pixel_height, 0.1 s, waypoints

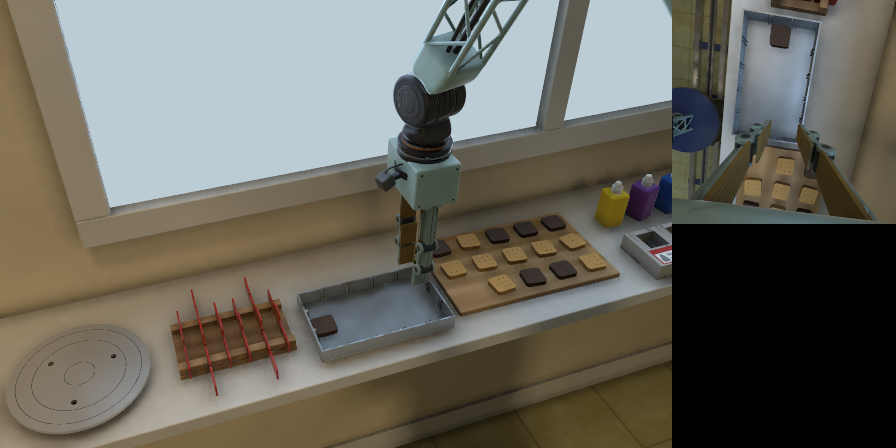R 135 792 942, -1 100 0, -34 0 94, 51. Camera 873, -1 60 80, 100 1 0

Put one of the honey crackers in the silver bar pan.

R434252079500501498500
